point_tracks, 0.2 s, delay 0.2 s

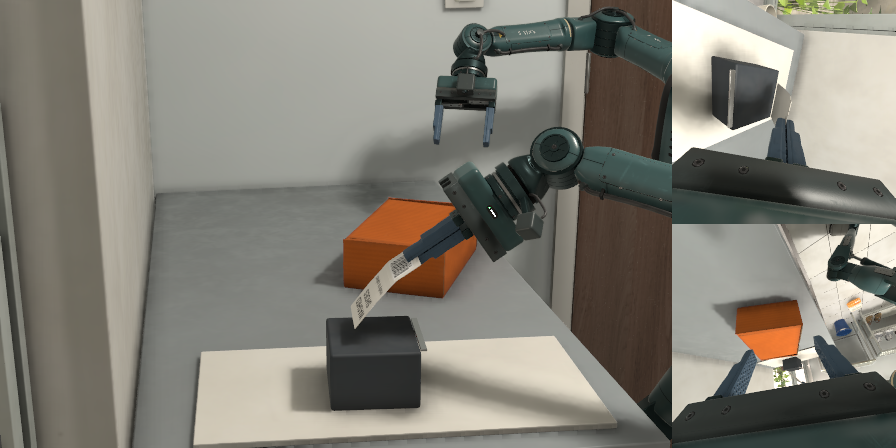R 233 -159 1927, -15 91 -39, 98 7 -20, 80. L 98 38 1272, -82 56 13, -57 -77 -27, 0. Base. Camera 600, -1 -96 -30
0: (466.9, 81.7, 1.974)
1: (433.7, 135.5, 1.937)
2: (487.8, 138.6, 1.917)
10: (496.9, 199.0, 1.256)
11: (410.2, 248.0, 1.269)
12: (419.2, 260.5, 1.275)
base: (0.000, 0.000, 0.000)

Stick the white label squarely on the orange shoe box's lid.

0: (437.8, 99.5, 1.937)
1: (401.6, 154.4, 1.903)
2: (456.0, 158.3, 1.879)
10: (495.0, 183.1, 1.328)
11: (412.4, 228.0, 1.347)
12: (421.0, 240.2, 1.352)
